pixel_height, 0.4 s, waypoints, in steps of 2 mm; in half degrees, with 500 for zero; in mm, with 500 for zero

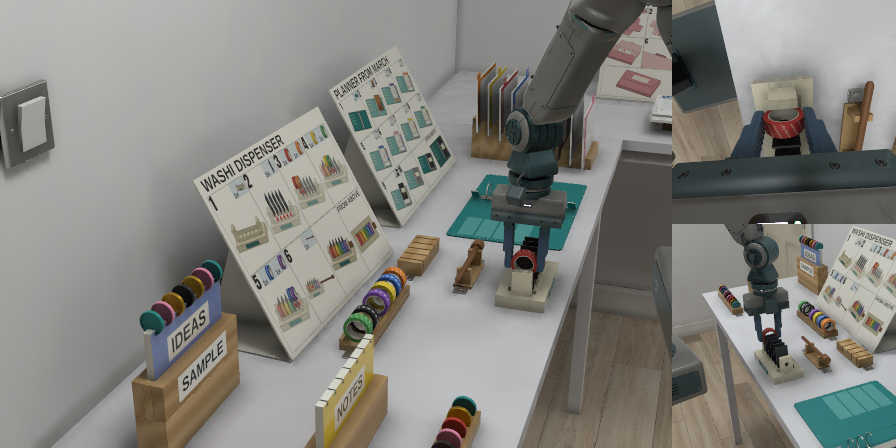R 300 660 1422, 0 100 0, -94 0 35, 41. Camera 1515, 0 38 92, 100 1 0

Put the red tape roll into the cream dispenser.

R523276414501501501490
